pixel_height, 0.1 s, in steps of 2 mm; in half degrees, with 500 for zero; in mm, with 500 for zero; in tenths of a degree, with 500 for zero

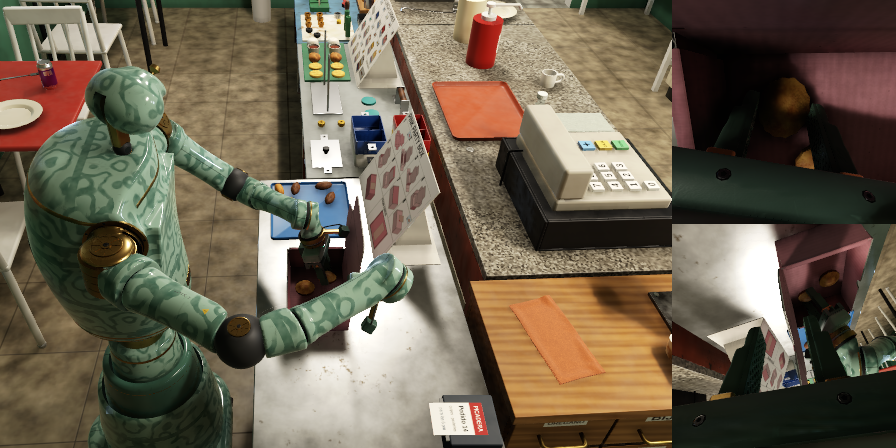R 97 981 902, -12 82 56, -99 -11 -5, 35. L 10 1203 1174, 28 96 -6, -18 -1 -98, 43. Base. Camera 2045, 2 66 76, 100 -3 0

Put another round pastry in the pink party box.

R365292532 L325273420500500500498 B500500500
